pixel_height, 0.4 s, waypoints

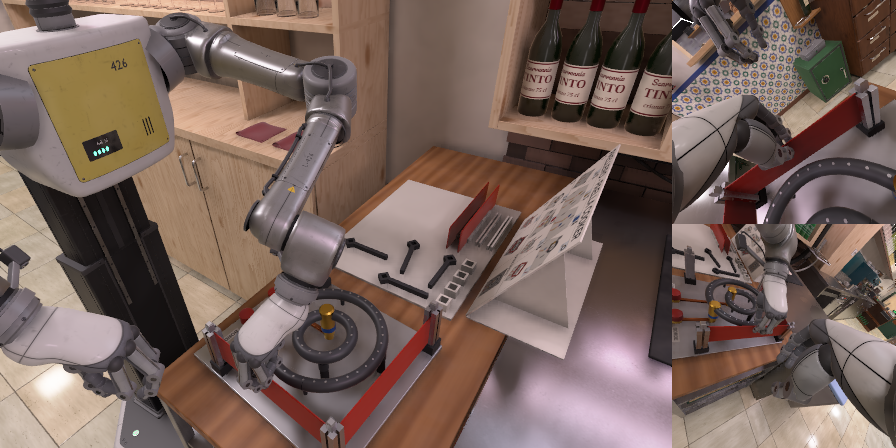R -291 455 310, 0 100 0, 100 0 3, 32, tips 15 27 134, 26 76 135, 7 75 135, -11 43 71. L -141 563 394, -4 100 -6, 68 7 73, 0, tips 17 -43 134, 26 -58 135, 7 -57 135, -11 -47 60. Base. Camera 676, -3 58 82, 100 5 0

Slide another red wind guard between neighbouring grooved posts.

R124384221500500500501t500499500i500501500m500501500r500500500 L264379101500500500500t495489496i499504499m499505497r500501500 B500500500
